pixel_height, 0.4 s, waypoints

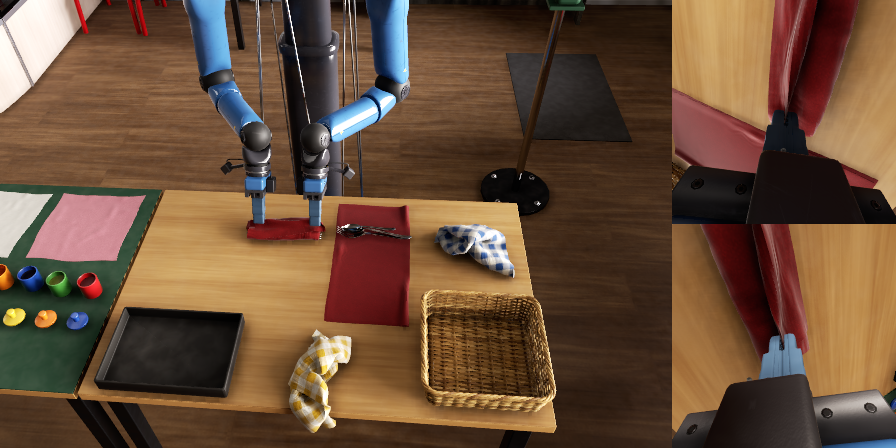R -243 1108 1106, -4 91 -41, -9 -42 -90, 3. L -92 1108 1092, -4 91 -41, 9 41 91, 2. Base. Camera 1156, -2 72 70, 100 3 0

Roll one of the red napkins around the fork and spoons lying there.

R259217046498500500503 L315219047498500501502 B500500500
